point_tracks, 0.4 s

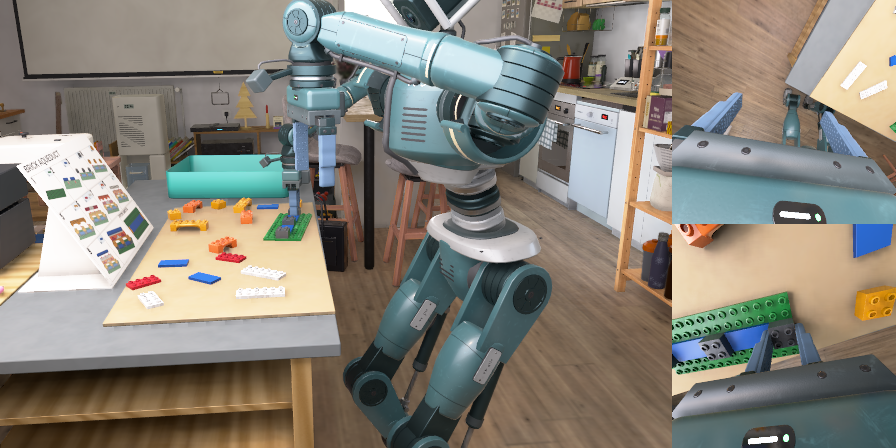R -115 -41 1723, 2 96 28, 9 -28 95, 32. L -33 -81 910, 1 96 29, -34 -27 90, 110. Base. Camera 487, -2 -96 -29
0: (292.4, 166.5, 1.689)
1: (292.6, 210.9, 1.699)
2: (295.4, 206.1, 1.748)
10: (311.0, 86.2, 0.875)
11: (300.0, 160.8, 0.968)
12: (327.0, 177.7, 0.851)
base: (0.000, 0.000, 0.000)

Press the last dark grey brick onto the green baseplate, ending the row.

0: (292.4, 165.7, 1.688)
1: (292.0, 210.8, 1.691)
2: (295.6, 204.6, 1.754)
10: (311.0, 86.3, 0.875)
11: (300.0, 160.8, 0.969)
12: (327.0, 177.7, 0.852)
